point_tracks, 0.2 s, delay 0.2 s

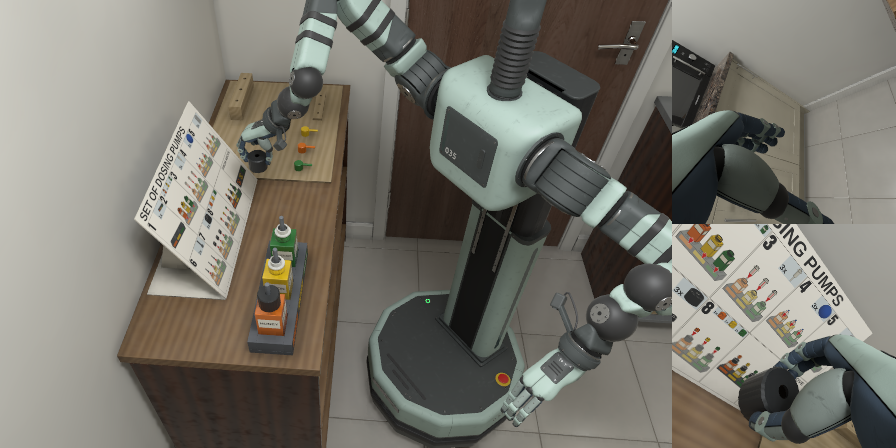R -190 -159 1322, -1 66 75, -96 -23 19, 40, tips 12 13 105, 20 66 105, 5 66 105, -8 35 49. L 328 292 926, 0 69 72, 86 -37 36, 81, tips 13 10 103, 18 -89 104, 3 -89 105, -11 -90 102. Base. Camera 1067, 0 -69 -73
0: (251.2, 117.5, 1.232)
1: (268.0, 160.1, 1.316)
2: (244.9, 155.0, 1.327)
3: (0.012, 0.013, 0.105)
4: (0.020, 0.066, 0.105)
5: (0.005, 0.066, 0.105)
6: (-0.008, 0.035, 0.049)
10: (548.2, 358.8, 0.840)
11: (549.3, 381.1, 0.944)
12: (506.0, 409.9, 0.908)
13: (0.013, 0.010, 0.103)
14: (0.018, -0.089, 0.104)
15: (0.003, -0.089, 0.105)
16: (-0.011, -0.090, 0.102)
base: (0.000, 0.000, 0.000)

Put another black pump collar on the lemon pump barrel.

0: (251.7, 133.4, 1.142)
1: (266.7, 175.3, 1.232)
2: (246.7, 175.0, 1.232)
3: (0.012, 0.019, 0.104)
4: (0.019, 0.063, 0.105)
5: (0.005, 0.063, 0.104)
6: (-0.008, 0.035, 0.050)
10: (548.2, 359.2, 0.840)
11: (549.3, 381.5, 0.944)
12: (506.1, 410.2, 0.908)
